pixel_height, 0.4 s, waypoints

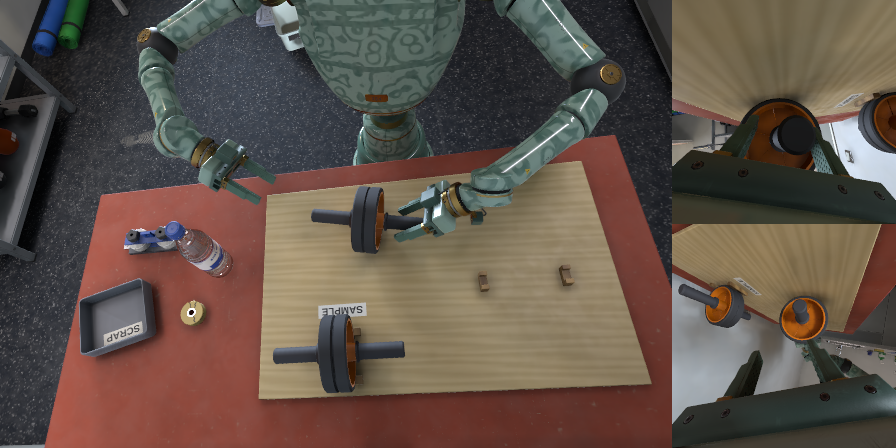R -289 755 436, 80 41 -44, 27 41 87, 62. L 2 862 378, -82 57 -6, -16 -32 -93, 68. Base. Camera 937, -15 90 41, 99 17 0

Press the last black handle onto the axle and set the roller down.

R262187182499500500500 L405221081499500499500 B500500500
